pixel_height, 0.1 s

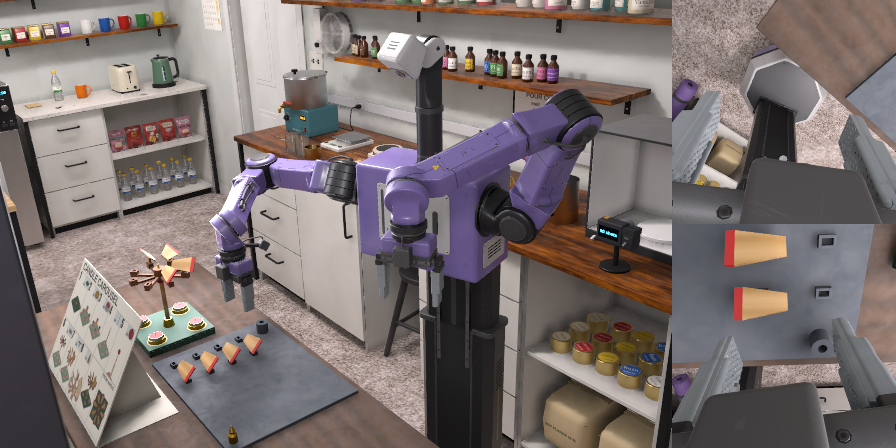R -302 830 1554, 0 100 1, -70 -1 72, 72. L 101 629 1164, 0 100 0, -91 0 41, 94. Base. Camera 987, -2 38 93, 100 7 0

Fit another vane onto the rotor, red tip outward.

R247318111499515500500 L409294358 B500500500
